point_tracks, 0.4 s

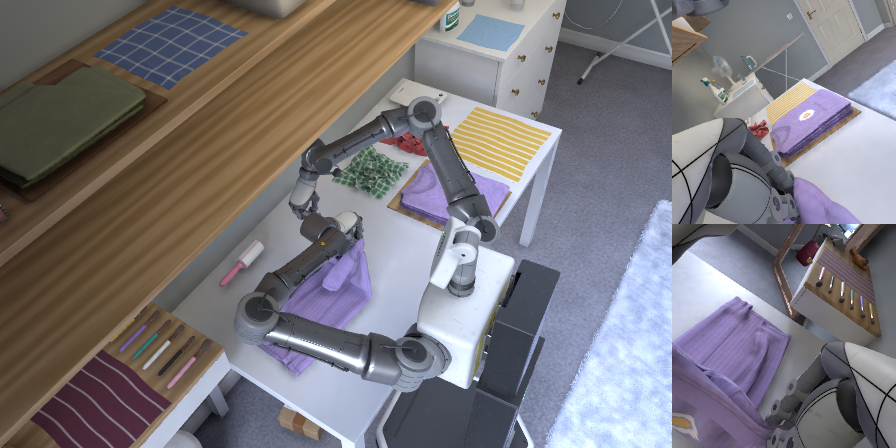R -81 -27 1941, 20 54 82, -62 72 -32, 0, tips 16 35 134, 25 51 134, 6 51 135, -12 51 132. L 61 48 1860, 20 53 82, -56 75 -35, 0, tips 17 -44 135, 25 -57 136, 9 -56 136, -11 -52 131. Base. Camera 1685, -7 -66 -75
0: (301.1, 193.6, 1.842)
1: (312.1, 212.7, 1.944)
2: (308.2, 217.0, 1.937)
3: (0.016, 0.035, 0.134)
4: (0.025, 0.051, 0.134)
5: (0.006, 0.051, 0.135)
6: (-0.012, 0.051, 0.132)
10: (347.5, 217.6, 1.761)
11: (352.8, 240.8, 1.856)
12: (356.3, 235.9, 1.863)
13: (0.017, -0.044, 0.135)
14: (0.025, -0.057, 0.136)
15: (0.009, -0.056, 0.136)
16: (-0.011, -0.052, 0.131)
base: (0.000, 0.000, 0.000)

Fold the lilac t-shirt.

0: (288.2, 207.2, 1.814)
1: (300.9, 224.5, 1.917)
2: (297.0, 229.1, 1.912)
3: (0.021, 0.074, 0.114)
4: (0.018, 0.030, 0.123)
5: (0.005, 0.039, 0.128)
10: (333.7, 232.9, 1.734)
11: (341.4, 253.8, 1.832)
12: (344.9, 248.7, 1.838)
13: (0.024, -0.088, 0.110)
14: (0.019, -0.033, 0.123)
15: (0.006, -0.043, 0.128)
16: (-0.011, -0.051, 0.131)
